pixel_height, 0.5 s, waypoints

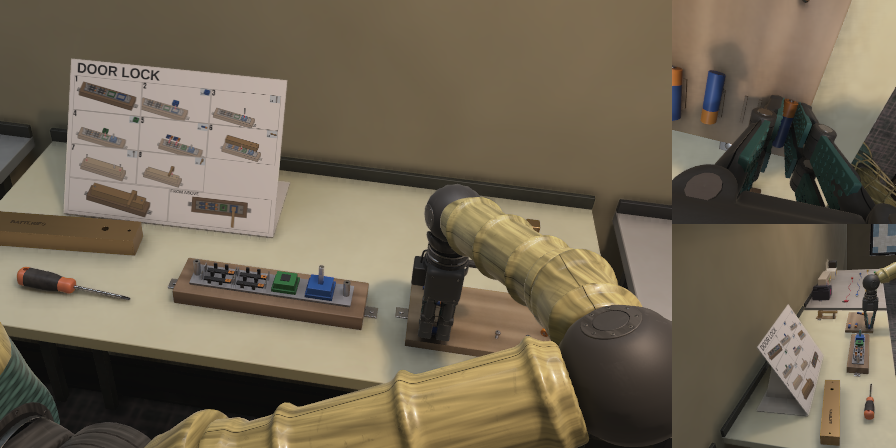R 205 872 854, 0 100 0, -16 0 -99, 13. Base. Camera 910, 3 62 79, 100 -5 0

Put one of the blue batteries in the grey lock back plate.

R424297091500500500496
